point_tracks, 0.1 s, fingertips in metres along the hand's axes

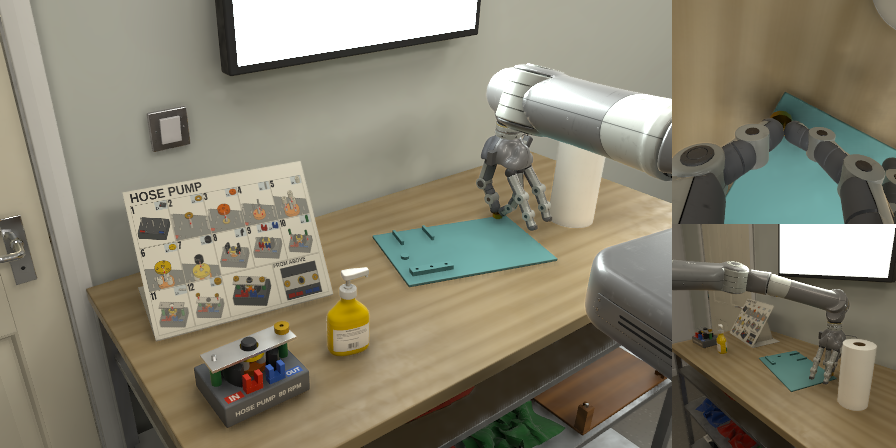R 389 -44 1519, 1 89 46, 67 34 -66, 0, tips 0 -12 176, 30 107 170, 0 10 179, -30 107 171. Base. Camera 1535, -1 -89 -46
0: (504.6, 157.1, 1.464)
1: (495.4, 203.1, 1.525)
2: (502.5, 205.8, 1.512)
3 thumb: (0.000, -0.012, 0.176)
4 index: (0.030, 0.107, 0.170)
5 middle: (0.000, 0.010, 0.179)
6 ring: (-0.030, 0.107, 0.171)
base: (0.000, 0.000, 0.000)

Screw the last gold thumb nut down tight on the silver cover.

0: (504.9, 150.7, 1.457)
1: (496.0, 197.3, 1.518)
2: (503.2, 199.9, 1.505)
3 thumb: (0.000, 0.000, 0.171)
4 index: (0.030, 0.099, 0.174)
5 middle: (0.000, -0.008, 0.169)
6 ring: (-0.030, 0.104, 0.172)
